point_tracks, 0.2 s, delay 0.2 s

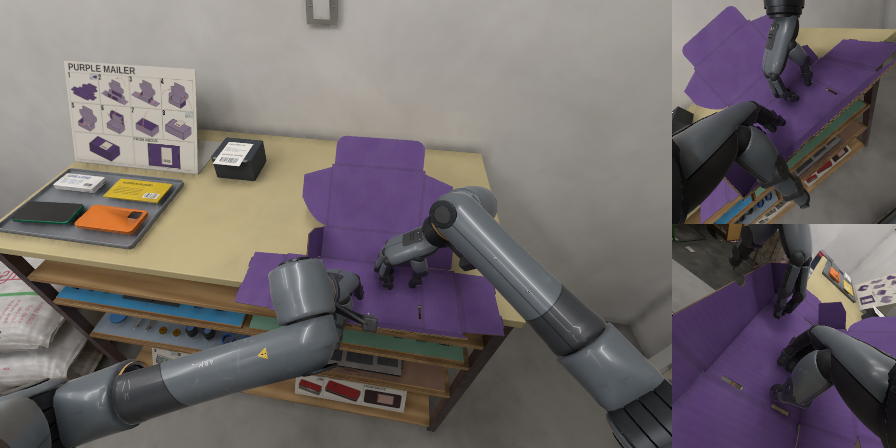R 137 121 696, 8 74 67, -98 -5 18, 30, tips 16 24 124, 26 70 125, 6 70 125, -15 70 121. L 17 170 608, 6 77 63, -32 61 -72, 96, tips 17 13 122, 29 -105 124, 6 -107 125, -18 -107 121. Base. Camera 1445, 0 -71 -70
0: (403.3, 240.6, 0.615)
1: (412.4, 281.7, 0.691)
2: (388.2, 279.7, 0.700)
3: (0.016, 0.024, 0.124)
4: (0.026, 0.070, 0.125)
5: (0.006, 0.070, 0.125)
6: (-0.015, 0.070, 0.121)
10: (341.1, 271.2, 0.532)
11: (333.9, 343.5, 0.566)
12: (353.0, 291.6, 0.649)
13: (0.017, 0.013, 0.122)
14: (0.029, -0.105, 0.124)
15: (0.006, -0.107, 0.125)
16: (-0.018, -0.107, 0.121)
base: (0.000, 0.000, 0.000)

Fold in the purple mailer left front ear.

0: (402.5, 244.9, 0.625)
1: (414.1, 285.9, 0.698)
2: (387.5, 284.0, 0.708)
3: (0.017, 0.024, 0.124)
4: (0.026, 0.074, 0.126)
5: (0.006, 0.077, 0.128)
10: (344.0, 260.8, 0.562)
11: (335.2, 333.3, 0.585)
12: (353.5, 287.5, 0.675)
14: (0.029, -0.106, 0.123)
16: (-0.018, -0.106, 0.121)
